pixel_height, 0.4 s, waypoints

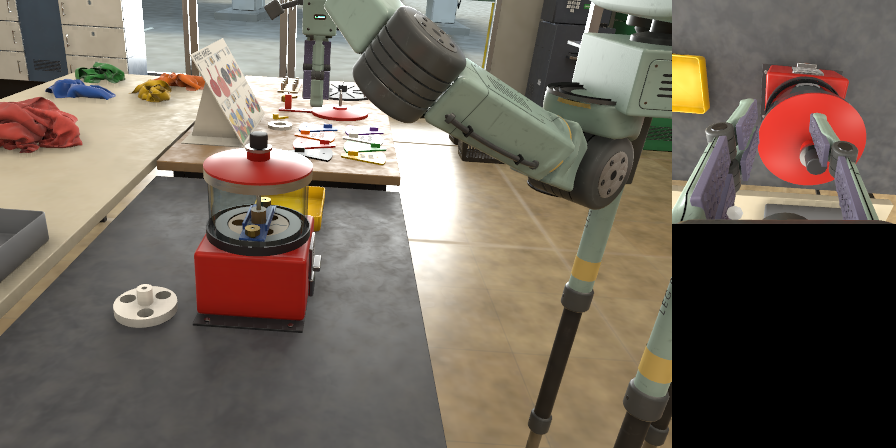R -22 189 932, 0 100 0, 5 0 -100, 46. Base. Camera 554, 2 42 91, 100 -6 0

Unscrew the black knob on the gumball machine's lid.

R271088373500562500500
